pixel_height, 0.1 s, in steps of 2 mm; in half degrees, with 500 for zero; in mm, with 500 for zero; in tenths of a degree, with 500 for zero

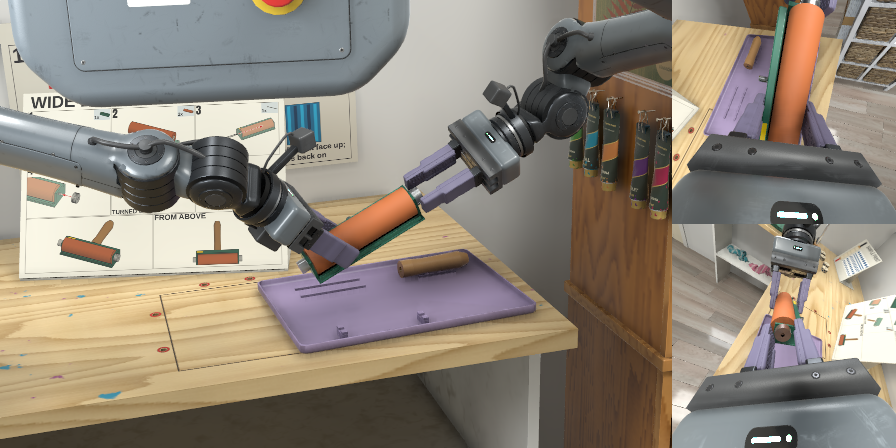R 93 411 1304, -86 42 -27, -49 -56 67, 30. L -21 468 1276, 63 61 47, 41 25 -88, 52. Base. Camera 1444, -1 33 94, 100 4 0

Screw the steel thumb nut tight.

R425188517500500500506 L335241488500500499461 B500500500
